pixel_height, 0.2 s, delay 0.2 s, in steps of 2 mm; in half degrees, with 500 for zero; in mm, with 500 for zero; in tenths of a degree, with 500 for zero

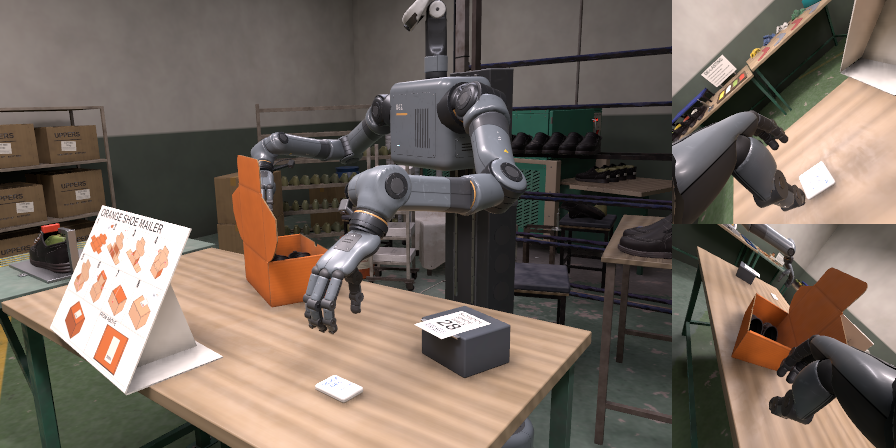R -224 298 1633, 0 99 -15, 1 -15 -99, 30, tips 17 23 124, 26 70 124, 6 70 124, -15 70 121. L -11 320 820, -1 100 1, 70 0 71, 70, tips 16 -4 124, 27 -90 125, 6 -90 125, -16 -90 121. Base. Camera 1239, -1 21 98, 100 4 0

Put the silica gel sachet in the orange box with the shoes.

R267211471500500500501t500500500i500500500r500500500 L335341434500500500505t501503500i500498500m500497500r500497500 B500500500
